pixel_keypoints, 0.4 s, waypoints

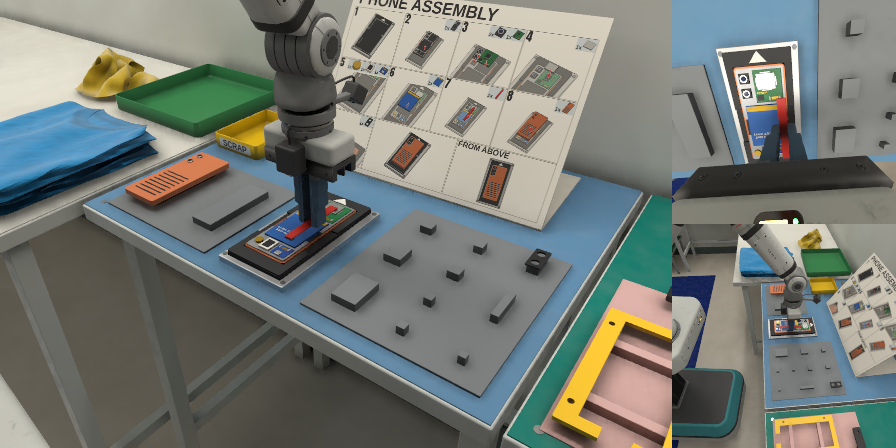R -32 -13 752, 2 85 53, 79 31 -53, 11. Base. Camera 450, -2 -84 -54

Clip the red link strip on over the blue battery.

R465369514463488512477496515 B500500500
